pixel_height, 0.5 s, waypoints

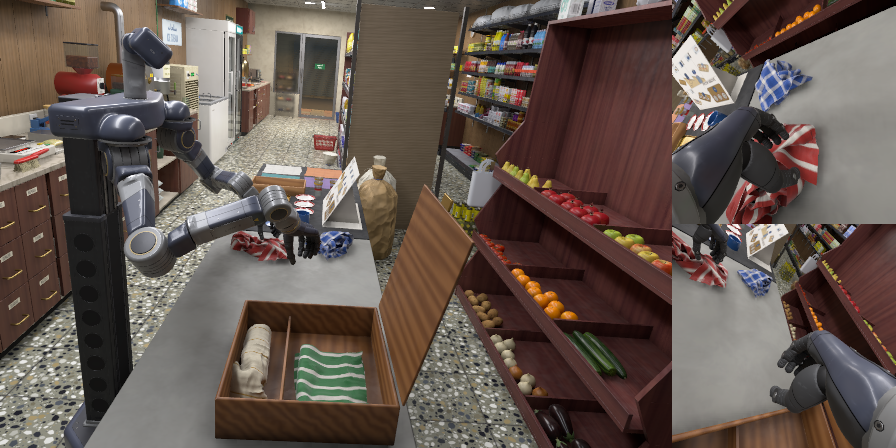R -63 522 1185, 6 99 12, 48 -14 87, 29, tips 15 25 124, 21 68 125, 4 68 125, -12 69 122, -27 71 109. L -196 639 1622, 0 100 1, -81 1 -59, 44, tips 15 -17 124, 21 -76 125, 4 -76 125, -12 -76 121, -28 -79 109. Base. Camera 745, 3 33 94, 100 -8 0

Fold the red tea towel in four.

R297255223500500500501t500500500i500500500m500500500r500500500l500500500 L267252027500501500501t500500500i500500500m500500500r500500500l500500500
